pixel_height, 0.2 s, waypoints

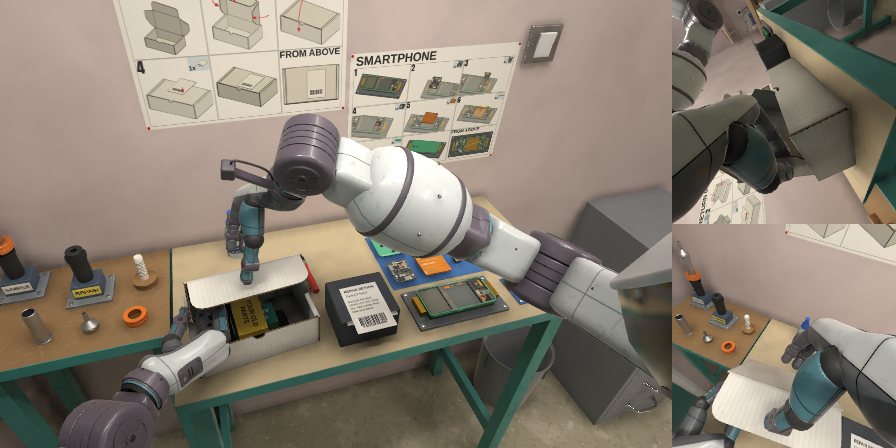R -150 503 555, -26 93 -27, -36 17 92, 82, tips 22 7 154, 30 109 155, 6 109 155. L -236 604 517, -31 14 94, -95 2 -32, 0, tips 21 -41 152, 28 -58 153, 6 -60 151. Base. Camera 712, 1 61 79, 100 -2 0

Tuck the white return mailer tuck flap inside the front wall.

R242262192500500501501t500499500i500500500m500501500 L195312107499501500500t505471489i501516492m500506496 B500500500
